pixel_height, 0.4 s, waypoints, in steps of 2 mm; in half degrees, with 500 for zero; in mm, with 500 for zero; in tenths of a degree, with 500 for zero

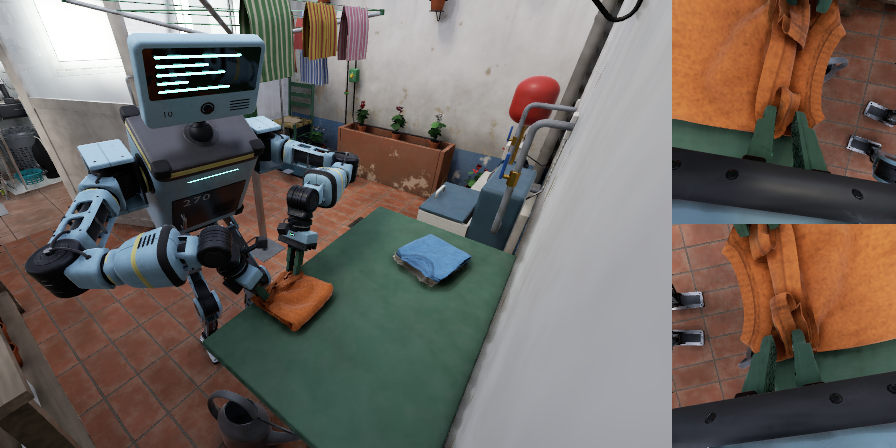R -182 594 565, 33 92 23, 79 -13 -60, 18. L -108 594 663, -13 92 -37, -78 13 61, 18. Base. Camera 1409, 2 55 84, 100 -3 0

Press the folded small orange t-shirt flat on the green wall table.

R254288407500500500506 L286264408500500500506
